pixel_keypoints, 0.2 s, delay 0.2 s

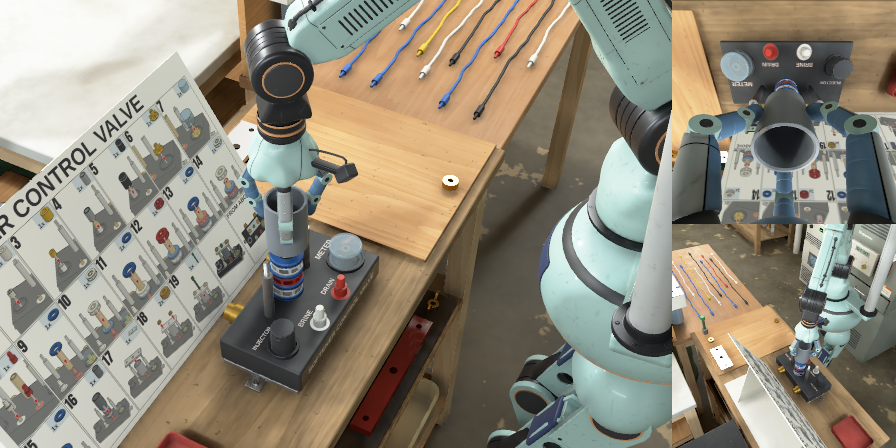R -67 -11 1241, 0 70 71, -84 38 -38, 52, tips 0 -34 147, 30 18 146, -29 17 146. Base. Camera 1067, 1 -71 -71

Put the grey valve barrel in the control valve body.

R446394504468482501431506505t500516495i480487491m519489492
